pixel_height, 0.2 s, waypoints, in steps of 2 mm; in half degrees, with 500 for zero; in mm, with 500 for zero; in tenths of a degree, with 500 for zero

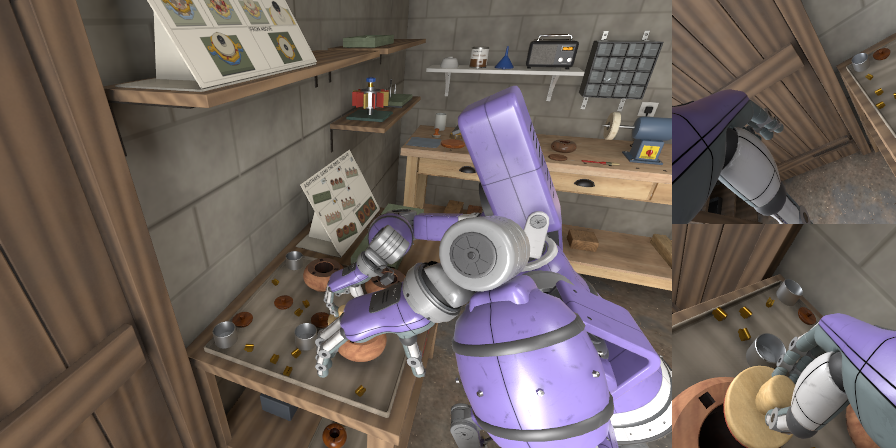R 7 641 699, 0 100 0, -99 0 12, 27, tips 13 23 124, 24 65 125, 6 64 126, -10 43 56. L 40 390 329, 0 100 0, 98 0 -22, 96, tips 15 12 123, 21 -106 124, 4 -106 125, -13 -107 122. Base. Camera 1592, -1 49 87, 100 2 0

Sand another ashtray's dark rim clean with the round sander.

R343307479500499500485t504527492i497489496m500488495r500499500 L371360601 B500500500
